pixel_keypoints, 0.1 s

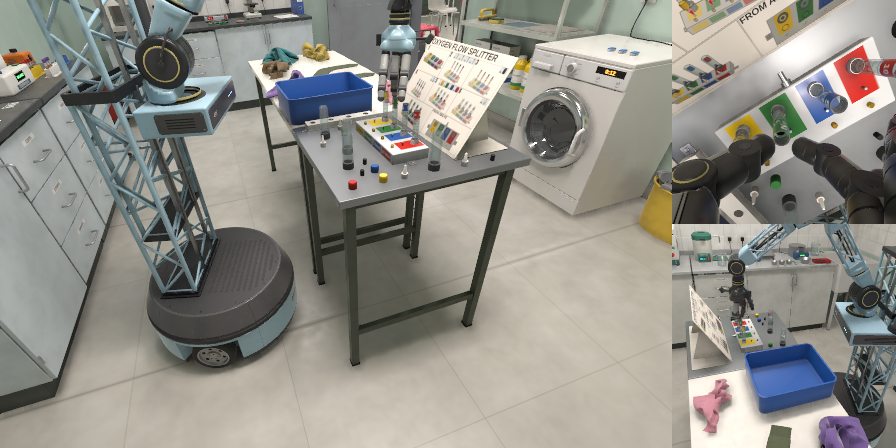R 188 -427 1104, 4 84 54, -27 53 -81, 15, tips 0 -21 176, 30 104 173, 0 18 178, -30 100 175. Base. Camera 1290, -5 -80 -60

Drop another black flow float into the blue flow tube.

R559222464556286471554290463t500495500i500514490m500505500r500516490
